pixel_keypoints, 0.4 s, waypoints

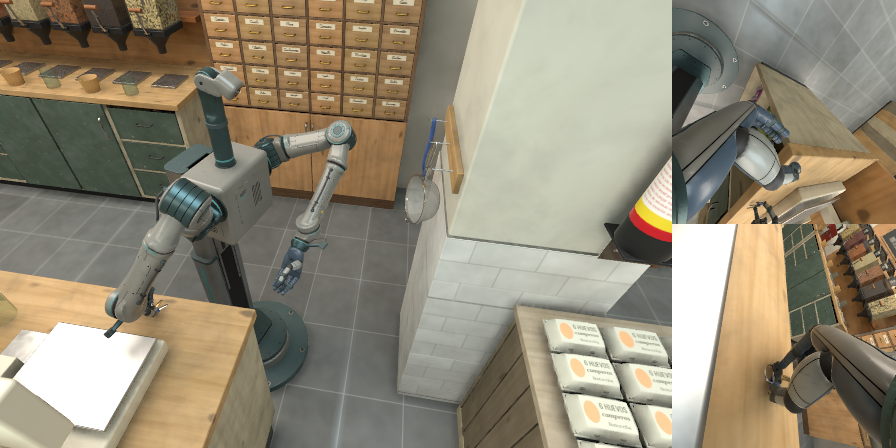R -579 262 1141, 21 51 83, -71 -50 49, 11, tips 15 23 121, 15 64 122, 7 34 81, -8 30 73, -18 31 65. L -176 202 1191, -48 59 -65, 3 -73 -69, 41, tips 15 -19 122, 21 -75 123, 4 -75 123, -13 -76 120, -27 -78 107. Camera 1897, 2 -73 -68

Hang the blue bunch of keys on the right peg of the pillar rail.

R300605498329632496324620501t500500501i500507501m499502506r500502505l500501503 L465555500445583503446598497t500500500i500500501l500500500
